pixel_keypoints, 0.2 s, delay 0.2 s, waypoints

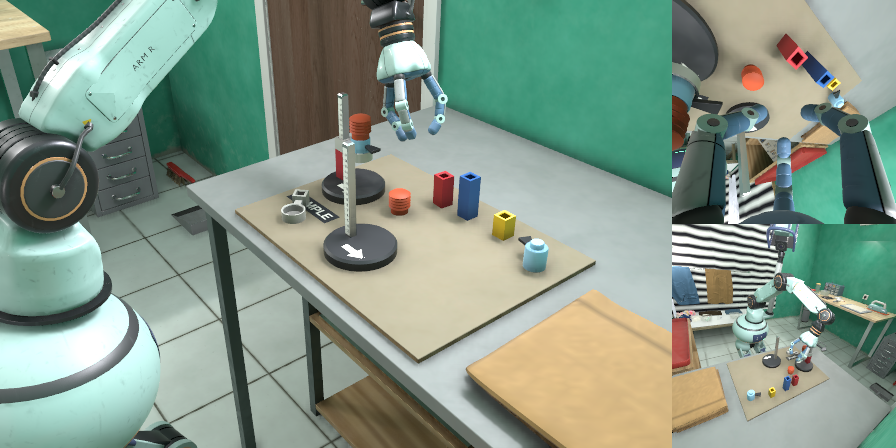R 137 -163 1179, 20 97 9, 61 -5 -79, 45, tips 0 -31 147, 27 15 147, -27 15 147. Base. Camera 639, -3 -86 -52

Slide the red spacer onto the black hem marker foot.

R558297570578392562596375554t500500500i500500500m500500500 B500500500
